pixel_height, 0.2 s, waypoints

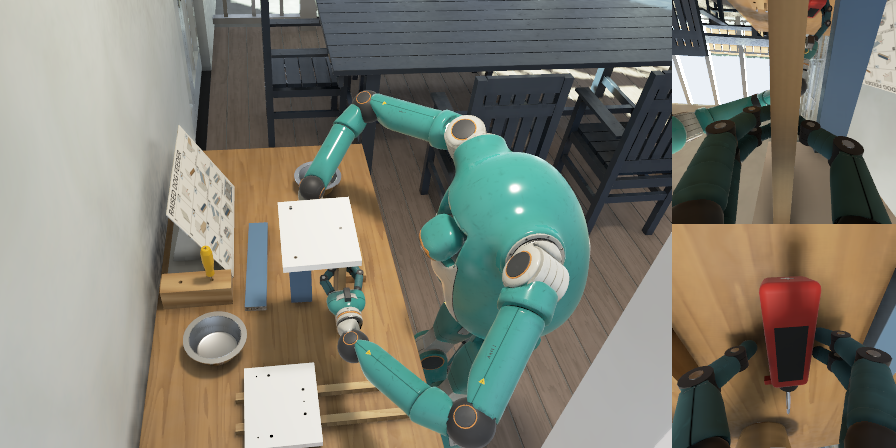R -56 1261 1277, -11 98 14, -99 -10 -9, 61, tips 0 -39 145, 12 39 146, -12 40 146. L 48 1050 965, -12 -1 99, -99 0 -12, 11, tips 0 14 145, 12 -14 146, -12 -14 146. Base. Camera 1283, 2 68 73, 100 -4 0

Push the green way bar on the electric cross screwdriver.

R303237024500500500501t500499500i500501500m500500500 L339266234500500500489t500464476i500529485m500528486 B500500500
